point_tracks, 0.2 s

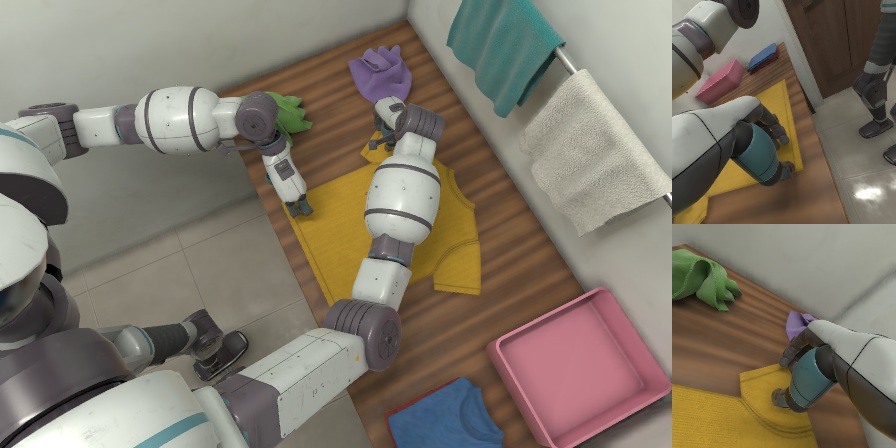R 130 -232 1249, 0 33 94, -22 -92 32, 43, tips 21 26 153, 30 89 155, 6 89 154. L -115 -56 1188, 0 33 94, -59 -76 27, 32, tips 21 -32 153, 30 -84 155, 6 -84 154. Base. Camera 1148, 0 -33 -94
0: (389.3, 108.9, 1.136)
1: (387.6, 144.7, 1.239)
2: (381.5, 124.1, 1.259)
3: (0.021, 0.026, 0.153)
4: (0.030, 0.089, 0.155)
5: (0.006, 0.089, 0.154)
10: (283.7, 180.5, 1.075)
11: (282.9, 192.9, 1.195)
12: (294.7, 208.5, 1.181)
13: (0.021, -0.032, 0.153)
14: (0.030, -0.084, 0.155)
15: (0.006, -0.084, 0.154)
base: (0.000, 0.000, 0.000)

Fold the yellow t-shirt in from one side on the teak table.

0: (389.1, 103.3, 1.144)
1: (388.3, 139.2, 1.248)
2: (380.7, 119.2, 1.268)
3: (0.022, 0.025, 0.153)
5: (0.006, 0.090, 0.155)
10: (285.1, 182.4, 1.079)
11: (284.4, 193.9, 1.199)
12: (294.7, 210.6, 1.184)
14: (0.030, -0.085, 0.155)
15: (0.006, -0.085, 0.154)
